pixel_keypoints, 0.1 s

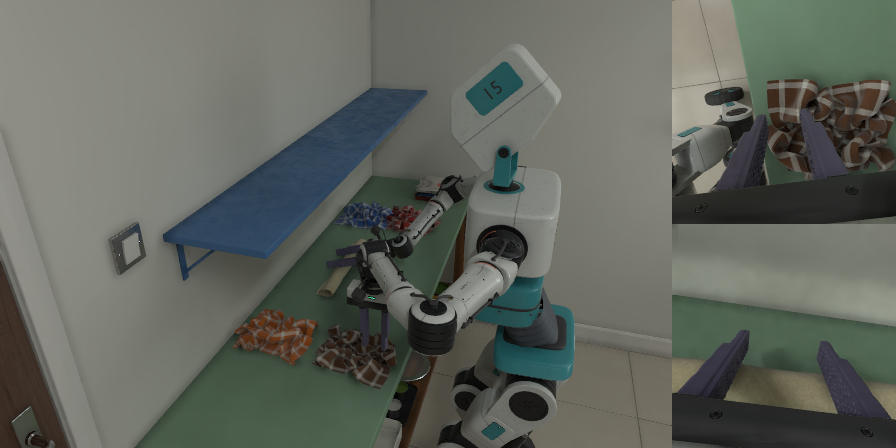R -3 122 1919, -87 18 47, 36 -42 83, 80. L 99 301 1371, 4 90 44, -93 -13 34, 38. Base. Camera 999, -4 -90 -44

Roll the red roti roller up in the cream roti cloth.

R524545505490563505500543505 L538616500527672500549678500 B500500500
